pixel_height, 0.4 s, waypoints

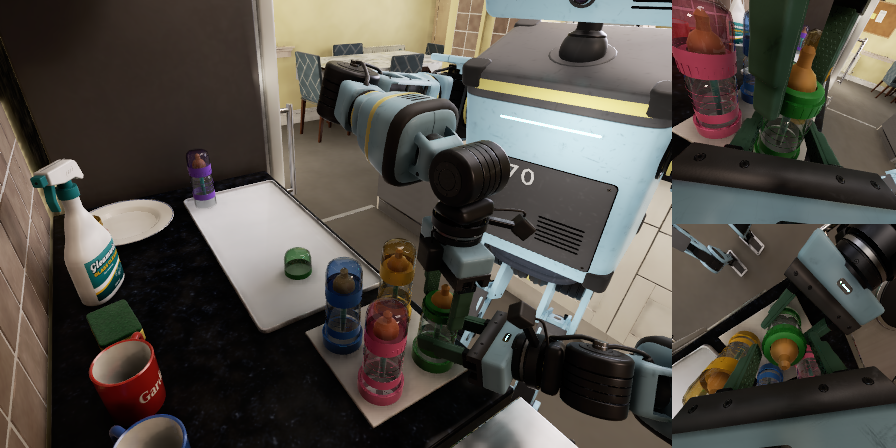R 161 395 432, 0 100 0, 23 0 -97, 66. L 160 450 432, -74 26 62, 64 0 77, 56. Base. Camera 516, 0 52 86, 100 -1 0

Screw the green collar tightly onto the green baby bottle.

R442303120499405500500 L436329067500500500494
